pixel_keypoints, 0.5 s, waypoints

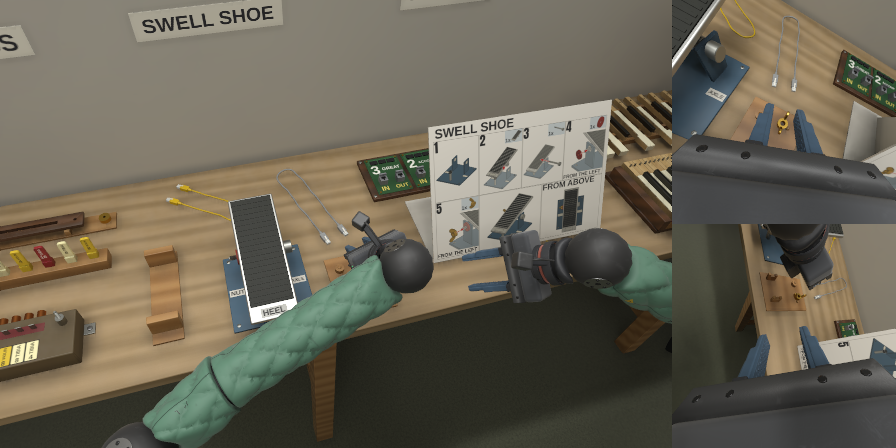R 246 86 868, -68 17 71, -20 -98 4, 43. L 46 46 986, -33 -11 94, 87 -42 25, 29. Base. Camera 881, 2 -64 -77

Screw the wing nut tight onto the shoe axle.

R701559500 L556556525539530521518543519 B500500500
